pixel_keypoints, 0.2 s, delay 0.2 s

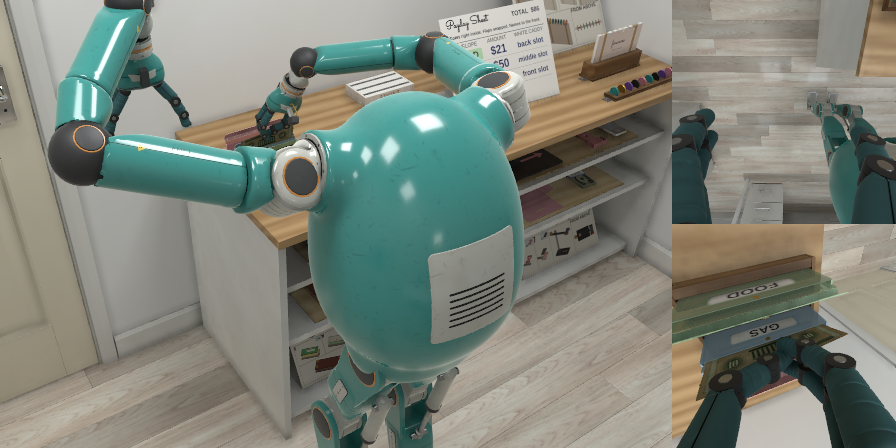R -174 -230 1840, -44 61 66, -83 1 -56, 0, tips 0 0 143, 12 1 146, -12 3 146. L -346 -174 1326, -3 80 60, 86 -29 42, 126, tips 0 75 145, 12 -74 147, -12 -74 147. Base. Camera 1059, 2 -80 -60

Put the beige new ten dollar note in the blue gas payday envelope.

R450312504436365503427363501t500516489i500484492m500485492 L302266500 B500500500
